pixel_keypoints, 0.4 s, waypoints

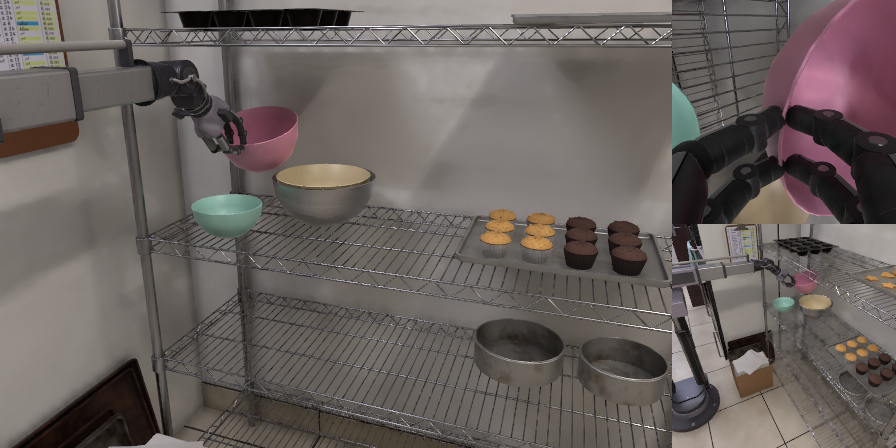R -238 -187 1345, 32 41 85, 23 -91 35, 0, tips 19 -5 146, 18 9 147, -18 8 147, -18 -7 145. Camera 448, -1 -95 -32

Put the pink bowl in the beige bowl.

R405336463432383465435371464t499511494i500480490m500480490r500516492
